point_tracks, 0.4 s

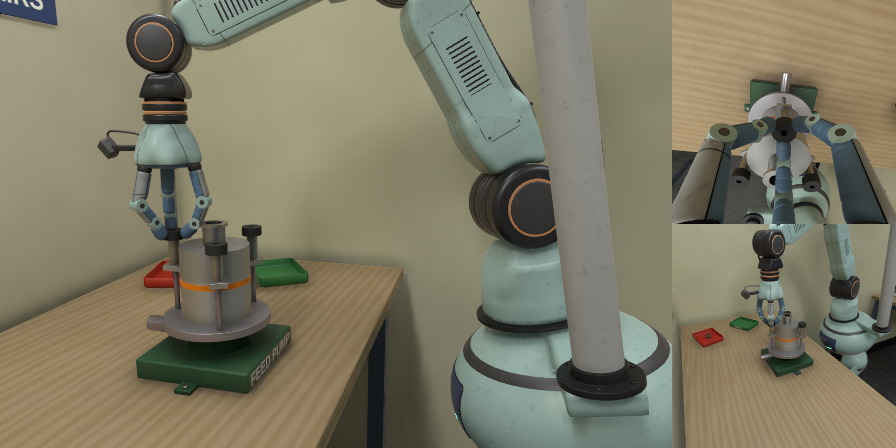R -236 6 752, 0 98 21, 61 -16 77, 22, tips 0 -19 146, 17 9 146, -17 9 146. Base. Camera 356, 0 -98 -20
0: (166.4, 143.5, 0.727)
1: (159.2, 229.8, 0.735)
2: (184.3, 224.8, 0.768)
3: (0.000, -0.019, 0.146)
4: (0.017, 0.009, 0.146)
5: (-0.017, 0.009, 0.146)
base: (0.000, 0.000, 0.000)

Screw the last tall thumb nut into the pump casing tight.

0: (166.1, 143.2, 0.727)
1: (154.7, 228.0, 0.745)
2: (189.0, 226.0, 0.758)
3: (0.000, -0.022, 0.146)
4: (0.020, 0.011, 0.146)
5: (-0.020, 0.011, 0.146)
